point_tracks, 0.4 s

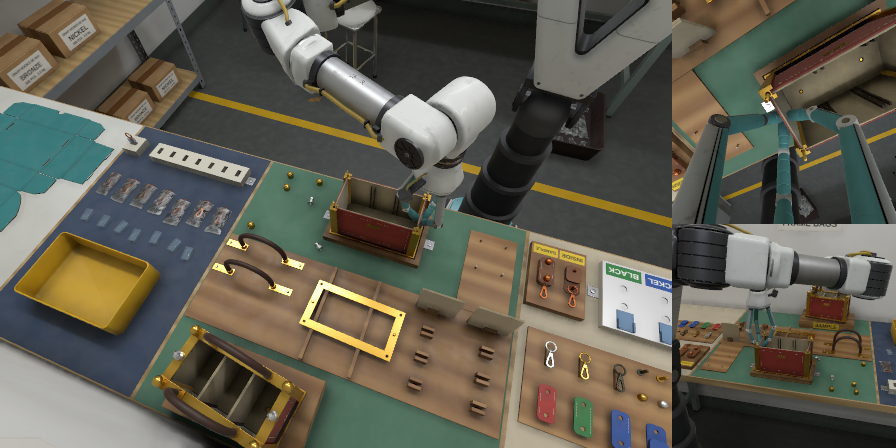R 179 -12 751, 4 48 88, -19 -86 48, 1, tips 0 -5 199, 8 5 200, -4 2 199. Base. Camera 740, -4 -52 -86
0: (432.5, 184.2, 0.646)
1: (422.8, 221.7, 0.746)
2: (419.8, 213.2, 0.756)
3: (0.000, -0.005, 0.199)
4: (0.008, 0.005, 0.200)
5: (-0.004, 0.002, 0.199)
base: (0.000, 0.000, 0.000)

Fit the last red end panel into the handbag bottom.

0: (432.4, 184.5, 0.647)
1: (423.3, 223.6, 0.745)
2: (419.3, 212.2, 0.758)
3: (0.000, -0.009, 0.199)
4: (0.012, 0.007, 0.200)
5: (-0.008, 0.004, 0.200)
